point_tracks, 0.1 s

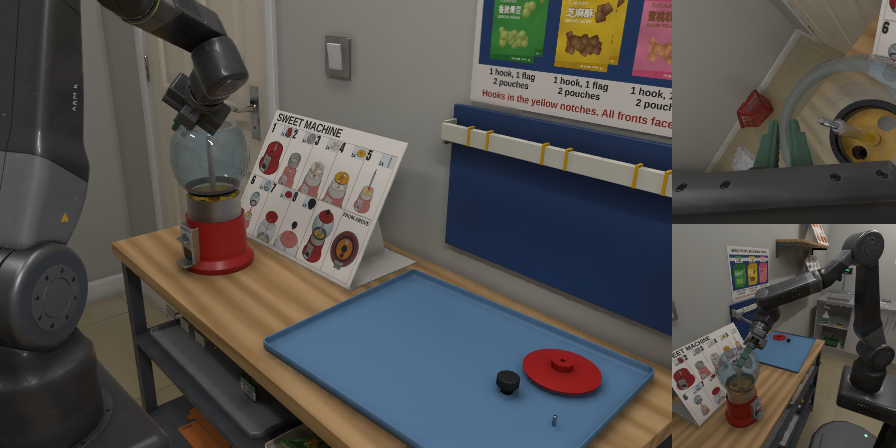R -301 -189 1209, -49 31 81, 79 55 27, 10. Base. Camera 560, 0 -93 -37
0: (200.3, 97.2, 1.112)
1: (174.3, 121.8, 1.205)
2: (187.3, 130.9, 1.213)
base: (0.000, 0.000, 0.000)

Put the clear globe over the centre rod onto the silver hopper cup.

0: (200.4, 99.4, 1.113)
1: (176.7, 125.2, 1.208)
2: (185.5, 131.3, 1.214)
